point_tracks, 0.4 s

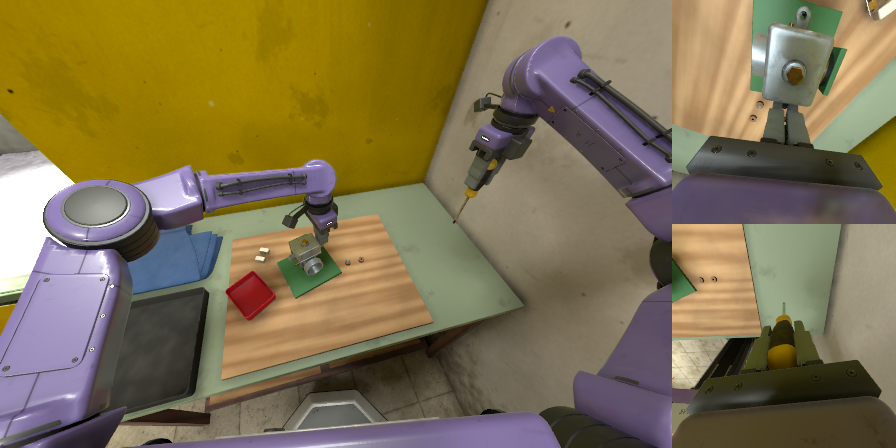R 327 -102 514, 0 68 74, 93 -27 25, 30. L -41 40 644, 0 67 74, -53 -63 57, 8. Base. Camera 639, 0 -67 -74
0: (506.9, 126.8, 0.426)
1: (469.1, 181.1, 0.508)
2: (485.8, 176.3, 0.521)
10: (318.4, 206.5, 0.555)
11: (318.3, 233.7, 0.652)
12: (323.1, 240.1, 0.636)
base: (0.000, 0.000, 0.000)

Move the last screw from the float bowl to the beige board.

0: (507.0, 126.7, 0.426)
1: (474.2, 179.6, 0.512)
2: (481.0, 177.6, 0.517)
10: (318.4, 205.9, 0.554)
11: (319.0, 234.1, 0.648)
12: (322.4, 238.7, 0.637)
